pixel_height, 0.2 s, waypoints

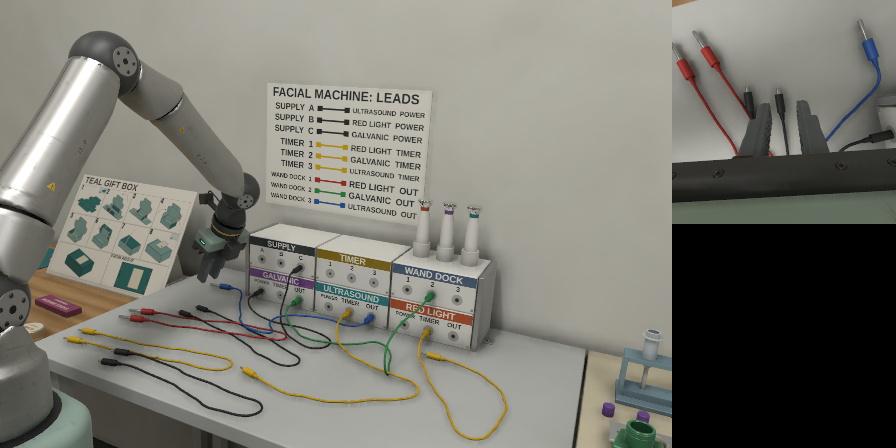R -261 420 1158, -36 90 26, 59 0 81, 24. Base. Camera 509, 1 25 97, 100 -4 0

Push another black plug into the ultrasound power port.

R204284063501493501500 B500500500
